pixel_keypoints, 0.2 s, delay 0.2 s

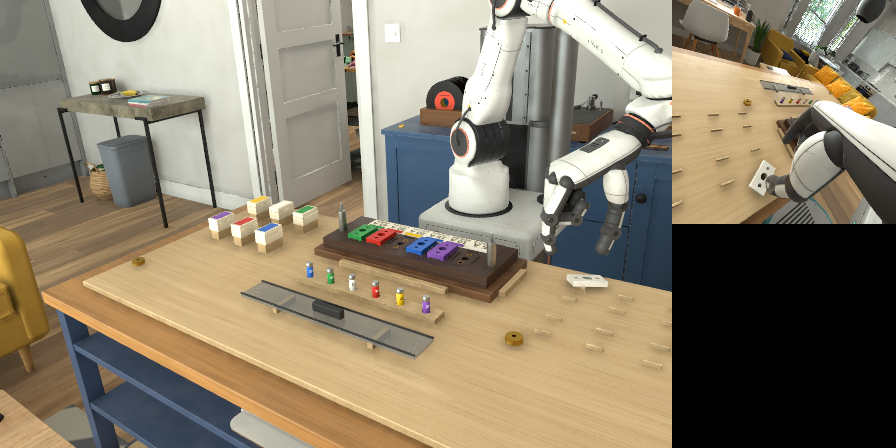R 409 34 982, -2 96 28, -100 0 -9, 44, tips 21 21 177, 21 112 178, 9 61 106, -14 57 93, -31 56 85. Base. Camera 1358, -7 -93 -37

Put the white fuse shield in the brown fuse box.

R761449504770553501733552505t500501500i500500500m500500500r500500500l500500500 B500500500
